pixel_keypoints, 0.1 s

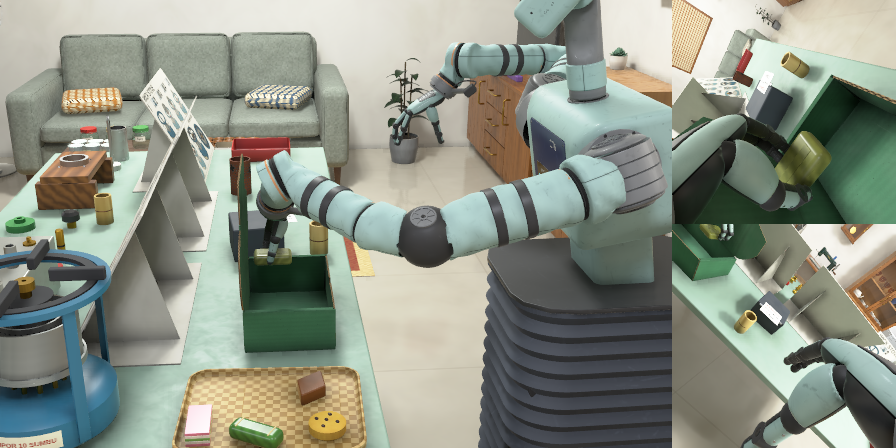R 189 -190 1814, 1 94 35, -100 3 -7, 81, tips 13 -10 103, 18 89 104, 3 90 105. L -121 53 1479, -20 92 34, 7 36 -93, 37, tips 13 -14 105, 18 -64 106, 4 -64 105. Base. Camera 1468, 0 -94 -35

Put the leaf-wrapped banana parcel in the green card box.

R583295501603373501560375501 L446455502434551507434538497t502486497i500509499m500506499 B500500500
